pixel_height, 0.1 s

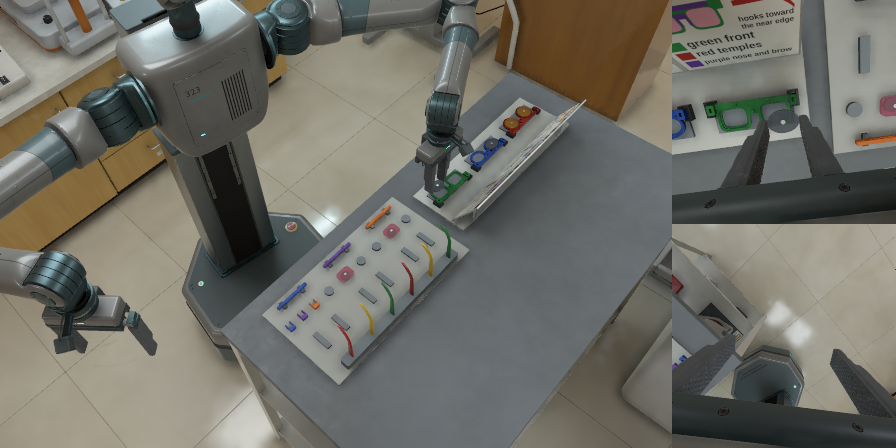R -490 1050 480, 0 100 0, -100 0 6, 128. L 179 1251 1012, 0 100 -1, -69 -1 -72, 41. Base. Camera 1316, -5 81 58, 100 7 0

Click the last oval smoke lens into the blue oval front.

R115345266 L453165065500500499495 B500500500
